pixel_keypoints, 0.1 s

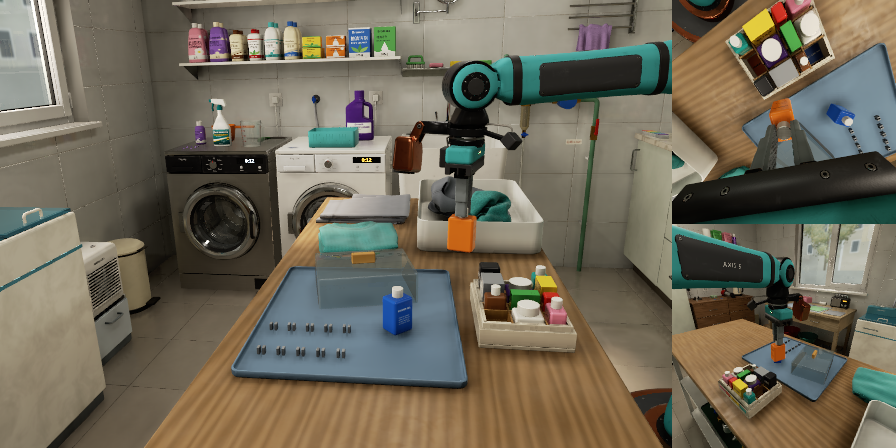R 239 -29 996, 2 96 29, -45 27 -85, 19. Base. Camera 1293, -3 -96 -29

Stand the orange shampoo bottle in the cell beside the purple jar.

R674384499669476497670482503 B500500500
